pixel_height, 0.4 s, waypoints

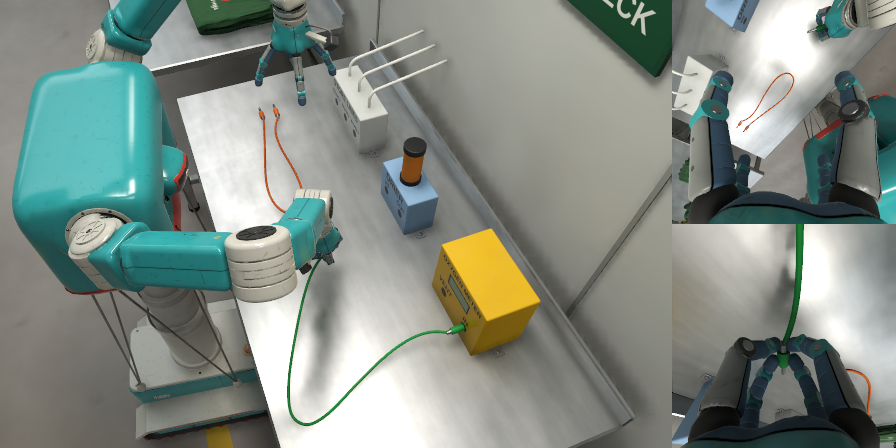R -41 1030 683, 6 99 16, -46 -12 88, 14, tips 0 -13 123, 12 0 123, 0 15 123, -16 0 123. L -86 682 868, 0 100 0, 20 0 -98, 126, tips 0 73 123, 73 0 123, 0 -73 123, -73 0 123. Base. Camera 1107, -1 80 59, 100 1 0

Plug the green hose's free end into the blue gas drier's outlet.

R341234080507561495486t500508496i488500493m500488494r512500494 L295075425 B500500500
